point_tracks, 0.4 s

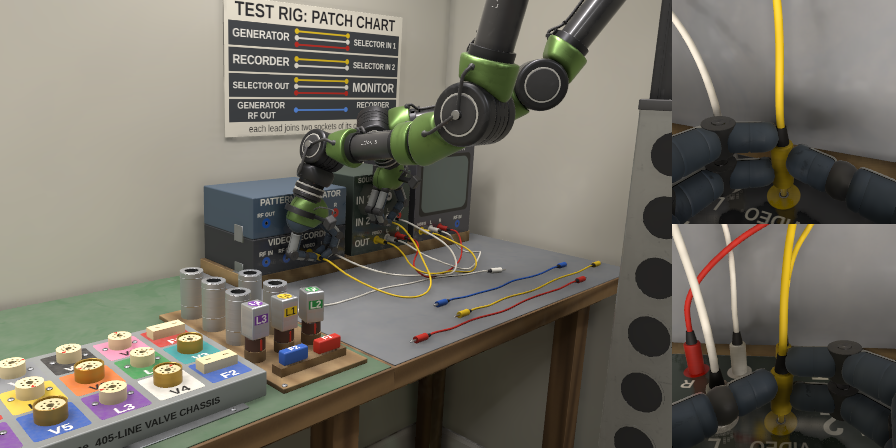R 116 2 1465, -5 96 26, -66 16 -73, 4, tips 0 -12 126, 12 9 129, -12 9 130. L -37 76 1345, 19 86 48, -79 42 -45, 4, tips 0 10 126, 12 -11 129, -12 -11 130. Base. Camera 413, 3 -98 -21
0: (389.3, 172.3, 1.434)
1: (388.8, 223.0, 1.474)
2: (382.4, 224.7, 1.456)
3: (0.000, -0.012, 0.126)
4: (0.012, 0.009, 0.129)
5: (-0.012, 0.009, 0.130)
10: (305.3, 209.7, 1.288)
11: (312.7, 261.8, 1.340)
12: (321.9, 256.7, 1.350)
13: (0.000, 0.010, 0.126)
14: (0.012, -0.011, 0.129)
15: (-0.012, -0.011, 0.130)
base: (0.000, 0.000, 0.000)

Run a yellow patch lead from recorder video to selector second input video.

0: (386.5, 171.8, 1.440)
1: (385.5, 222.4, 1.479)
2: (380.2, 223.8, 1.464)
3: (0.000, -0.003, 0.122)
4: (0.012, 0.001, 0.125)
5: (-0.012, 0.000, 0.125)
10: (303.0, 208.6, 1.293)
11: (311.2, 260.1, 1.346)
12: (318.8, 255.9, 1.355)
13: (0.000, 0.001, 0.121)
14: (0.012, -0.004, 0.126)
15: (-0.012, -0.001, 0.125)
